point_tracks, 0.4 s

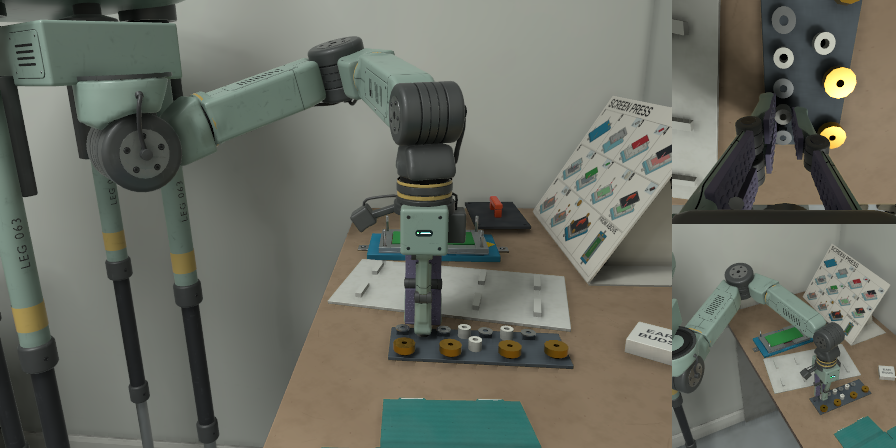R 107 113 672, 4 96 29, -15 29 -94, 14. Base. Camera 339, -4 -96 -29
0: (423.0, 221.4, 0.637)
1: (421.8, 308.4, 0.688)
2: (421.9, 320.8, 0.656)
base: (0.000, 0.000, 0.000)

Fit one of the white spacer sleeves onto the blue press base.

0: (423.0, 220.9, 0.637)
1: (421.8, 308.8, 0.686)
2: (421.8, 319.5, 0.658)
